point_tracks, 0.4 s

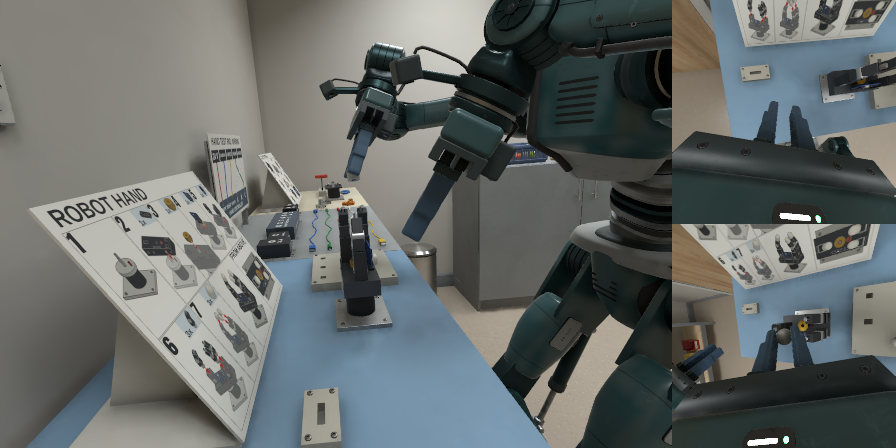R 29 -90 608, -29 94 -20, -16 16 97, 20. L 88 0 397, -41 84 35, 30 -24 92, 18. Base. Camera 301, -8 -97 -22
0: (371.4, 105.9, 0.632)
1: (354.8, 165.0, 0.588)
2: (349.8, 172.3, 0.627)
10: (475.7, 119.3, 0.355)
11: (417.3, 219.4, 0.414)
12: (414.0, 227.8, 0.379)
base: (0.000, 0.000, 0.000)

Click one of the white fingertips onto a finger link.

0: (375.2, 130.4, 0.609)
1: (353.9, 193.0, 0.570)
2: (352.3, 196.8, 0.590)
10: (475.6, 119.3, 0.355)
11: (417.2, 219.3, 0.414)
12: (413.8, 227.7, 0.379)
